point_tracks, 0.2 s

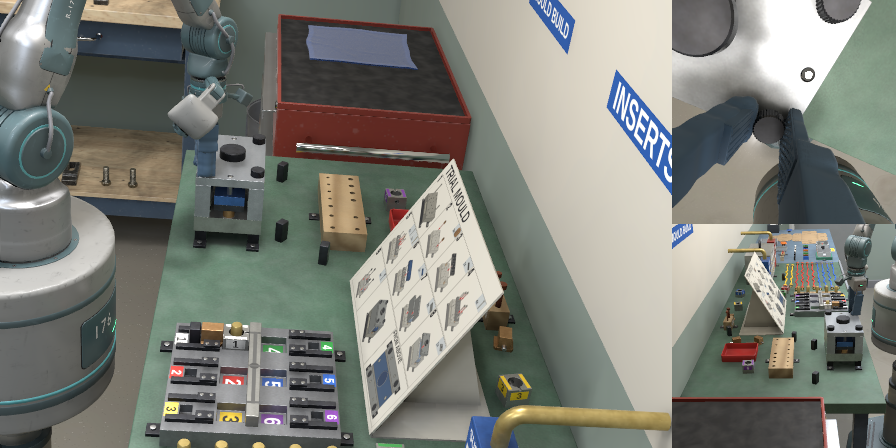R -238 -101 1822, -8 91 41, 25 41 -88, 23. Base. Camera 967, 11 -87 -48
0: (206.8, 105.1, 1.774)
1: (203.4, 163.6, 1.841)
2: (206.7, 172.2, 1.803)
base: (0.000, 0.000, 0.000)

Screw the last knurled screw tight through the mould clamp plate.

0: (206.9, 105.0, 1.775)
1: (203.8, 165.6, 1.832)
2: (199.7, 169.0, 1.814)
